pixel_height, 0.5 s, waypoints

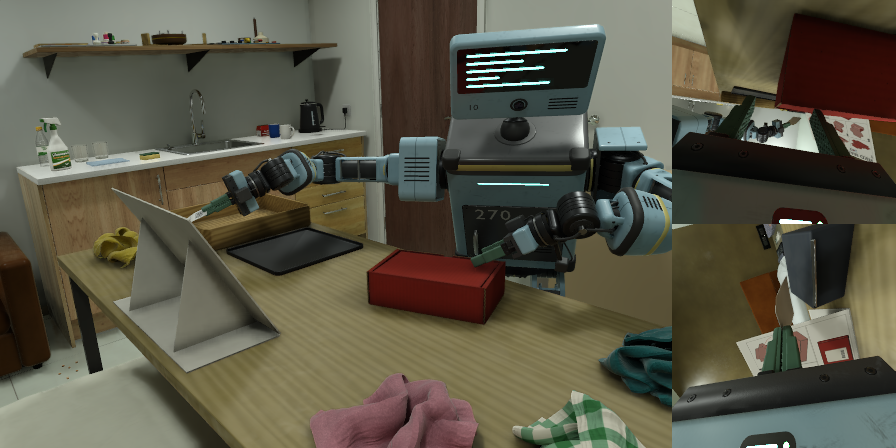R -350 311 1313, -85 33 -40, 32 94 9, 0. L 295 390 1072, -76 50 41, -51 -6 -86, 72. Base. Camera 475, -2 27 96, 100 6 0

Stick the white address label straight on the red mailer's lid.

R243211172503480496499 L482256082500500499500 B500500500
